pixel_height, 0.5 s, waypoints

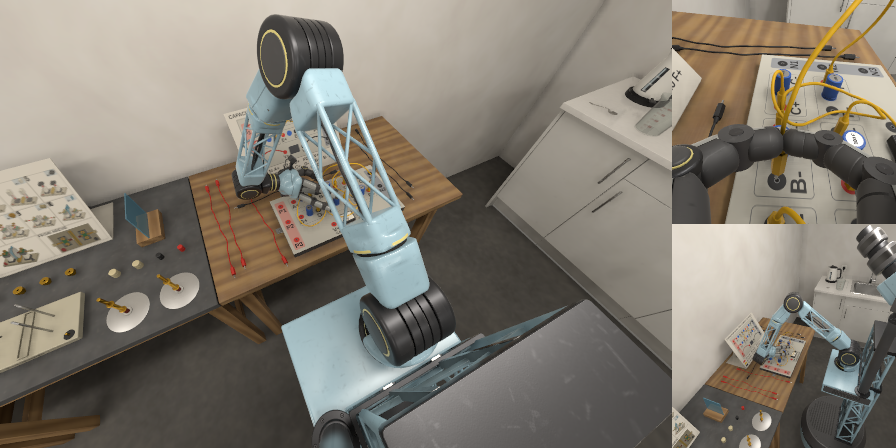R -56 699 673, 83 37 41, 45 -4 -89, 0, tips 0 -12 158, 30 125 156, 0 8 160, -30 125 156. Base. Camera 789, 0 83 56, 100 0 0

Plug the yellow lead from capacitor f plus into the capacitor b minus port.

R321180087500500500500t500507496i500502498m500490493r500501499 B500500500
